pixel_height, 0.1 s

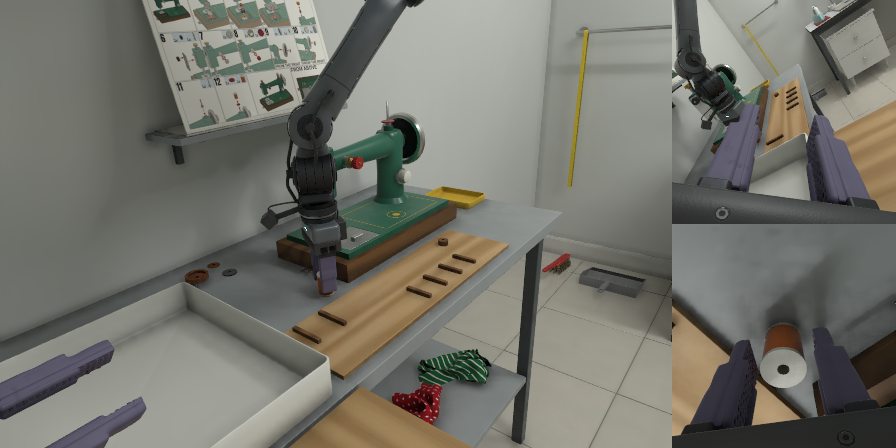R -52 418 788, 0 100 0, -30 0 95, 44. L -182 223 277, 68 0 73, 53 69 -49, 38. Base. Camera 449, -3 36 93, 100 7 0

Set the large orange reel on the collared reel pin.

R324278031500500500494 L108386225
